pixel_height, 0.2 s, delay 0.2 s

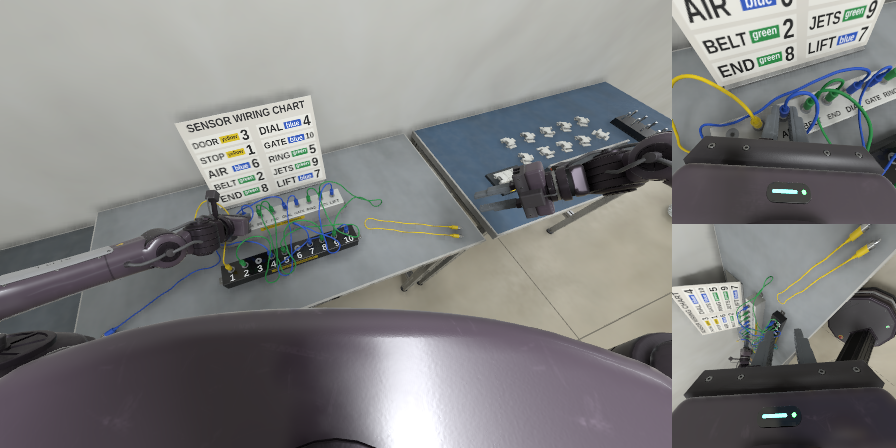R 366 458 326, -65 73 22, 54 64 -54, 28. L -292 605 372, 6 71 70, 100 0 -8, 12. Base. Head 0 60. Camera 708, 0 87 50, 100 0 0

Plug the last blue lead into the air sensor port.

R482201250 L244219088500500500488 B500500500 E499500
